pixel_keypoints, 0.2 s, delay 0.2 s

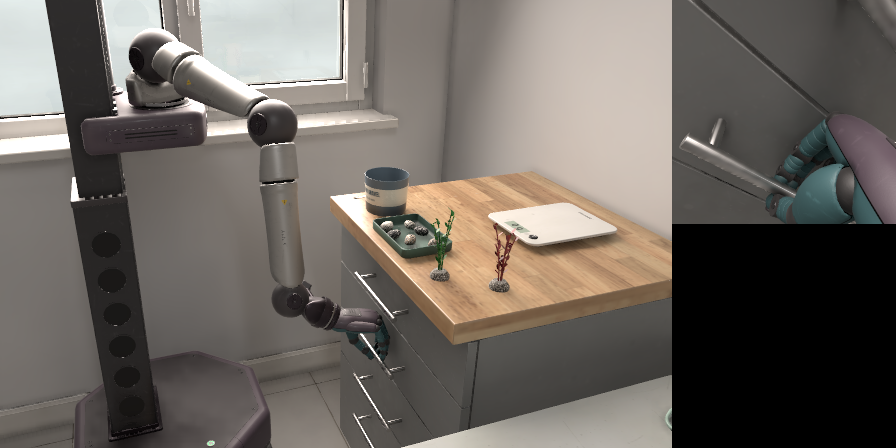R 88 274 1358, 39 85 36, 91 -42 1, 0, tips 14 32 124, 19 44 120, 5 45 122, -13 50 123, -28 54 110. Camera 823, 0 -92 -40

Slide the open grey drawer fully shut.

R512614492520688493544671493t502480500i498523504m500526503r500528500l501522499
